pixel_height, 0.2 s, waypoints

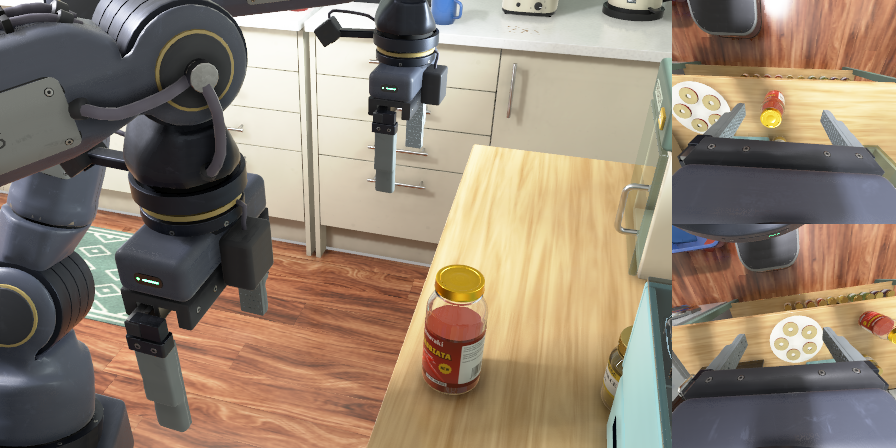R -89 343 376, 1 100 3, 34 -3 94, 110. L 72 371 733, 0 100 0, 36 0 93, 110. Camera 665, -1 53 85, 100 1 0

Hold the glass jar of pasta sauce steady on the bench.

R253350295511515497500 L408163289500521500500
